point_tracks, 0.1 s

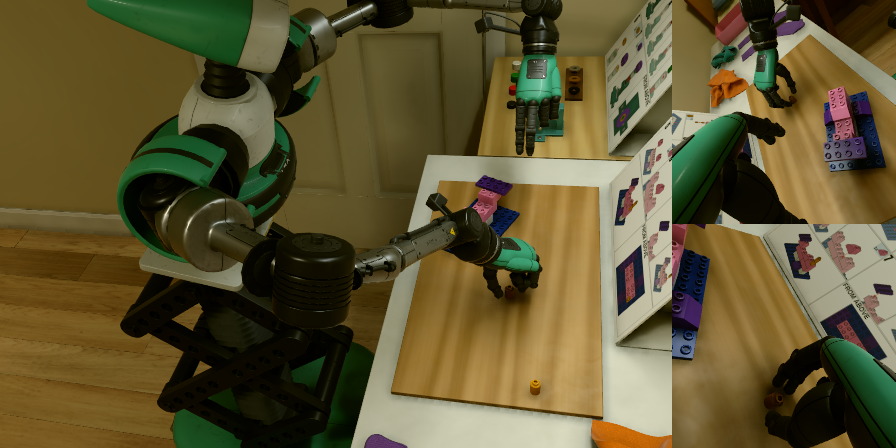R 298 108 1289, 14 75 65, 91 -35 21, 25, tips 15 27 124, 23 67 125, 6 67 125, -10 41 66, -21 39 60. L 353 -174 1382, 14 76 64, 24 -65 72, 96, tips 16 12 123, 24 -106 124, 6 -106 125, -10 -40 66, -21 -39 59. Base. Camera 1743, -14 -76 -64
0: (508.9, 234.3, 1.211)
1: (496.7, 290.7, 1.284)
2: (519.4, 281.1, 1.294)
3: (0.015, 0.027, 0.124)
4: (0.023, 0.067, 0.125)
5: (0.006, 0.067, 0.125)
6: (-0.010, 0.041, 0.066)
7: (-0.021, 0.039, 0.060)
10: (527.8, 71.4, 1.305)
11: (527.8, 112.1, 1.424)
12: (524.1, 147.2, 1.340)
13: (0.016, 0.012, 0.123)
14: (0.024, -0.106, 0.124)
15: (0.006, -0.106, 0.125)
16: (-0.010, -0.040, 0.066)
17: (-0.021, -0.039, 0.059)
base: (0.000, 0.000, 0.000)

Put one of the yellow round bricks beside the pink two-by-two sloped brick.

0: (508.9, 236.8, 1.215)
1: (499.2, 291.9, 1.289)
2: (517.1, 284.2, 1.296)
3: (0.015, 0.031, 0.124)
4: (0.023, 0.063, 0.125)
5: (0.006, 0.062, 0.125)
10: (527.5, 71.3, 1.305)
11: (527.6, 111.9, 1.423)
12: (523.9, 147.0, 1.340)
13: (0.016, 0.013, 0.123)
16: (-0.010, -0.041, 0.066)
